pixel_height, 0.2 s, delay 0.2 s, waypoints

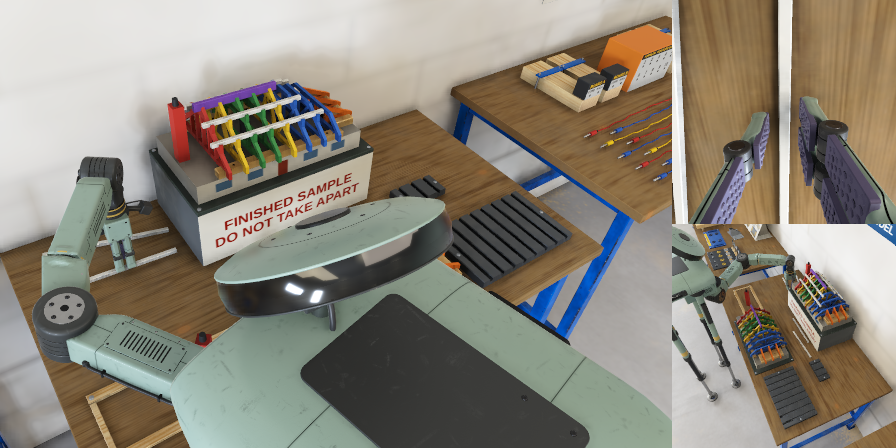R -418 1025 949, 0 100 0, 53 0 -85, 24. Base. Camera 1062, 5 68 73, 100 -7 0

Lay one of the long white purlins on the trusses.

R123262021 B500500500
